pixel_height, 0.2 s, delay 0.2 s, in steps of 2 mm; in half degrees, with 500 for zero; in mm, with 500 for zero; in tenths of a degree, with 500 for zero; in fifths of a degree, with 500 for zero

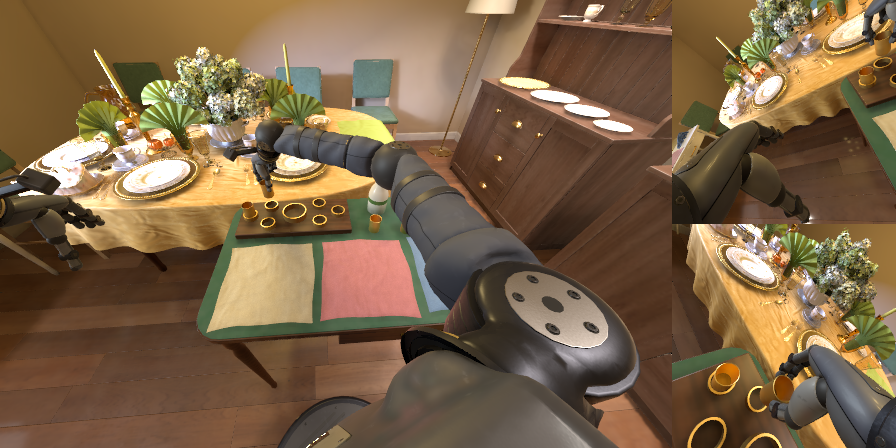R -231 431 616, 0 100 0, -57 0 82, 30, tips 16 23 124, 25 68 126, 7 68 125, -10 43 55, -22 42 51. L -489 333 286, 0 100 0, 39 0 -92, 96, tips 15 12 123, 21 -106 124, 4 -106 125, -13 -107 122, -28 -104 102. Base. Head -38 45. Camera 1356, 0 71 71, 100 0 0

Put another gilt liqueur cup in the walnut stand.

R267191447500500500485t501517496i498490498m500492497r500500500l500500500 L085240512 B500500500
